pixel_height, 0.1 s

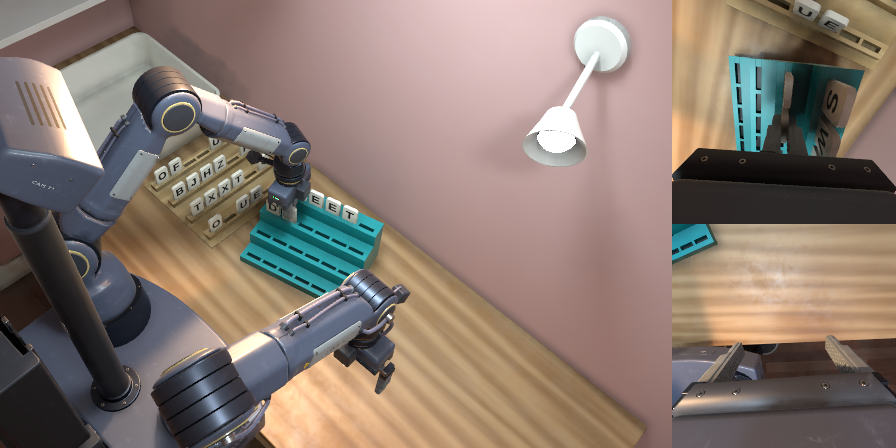R 97 1061 488, 0 100 0, 75 0 -67, 110. L -32 1212 935, 0 100 0, 47 0 88, 7. Base. Camera 1342, 5 80 60, 100 -6 0

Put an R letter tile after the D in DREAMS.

R353363281 L289211124500500500493 B500500500
